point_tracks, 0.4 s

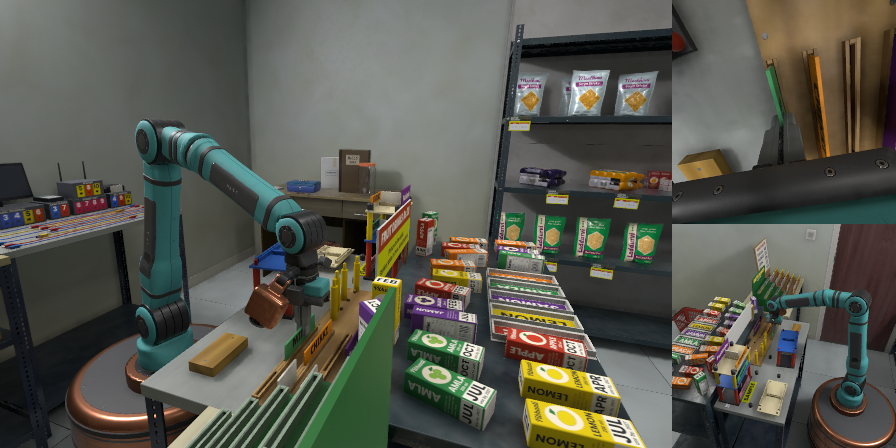R -74 234 812, -1 97 24, 94 9 -34, 2. Base. Camera 458, 1 -97 -24
0: (301.4, 277.4, 0.783)
1: (297.6, 326.7, 0.816)
2: (306.7, 328.6, 0.808)
base: (0.000, 0.000, 0.000)

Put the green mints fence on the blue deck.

0: (300.5, 237.1, 0.766)
1: (297.0, 289.1, 0.798)
2: (305.3, 290.5, 0.791)
